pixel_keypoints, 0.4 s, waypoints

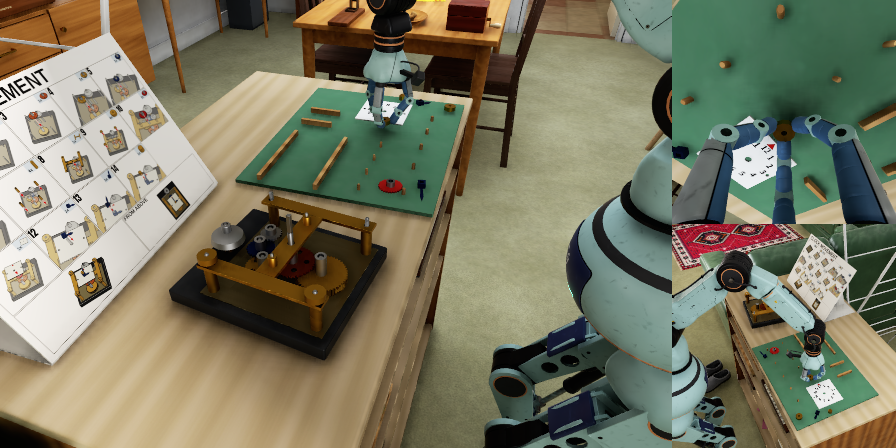R 104 -227 1057, 1 80 60, -100 6 -7, 20, tips 0 -18 146, 16 9 146, -15 9 146. Base. Camera 500, -1 -79 -61

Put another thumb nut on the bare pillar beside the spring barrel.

R548251415551338424540343418t500508496i490495496m510494495 B500500500
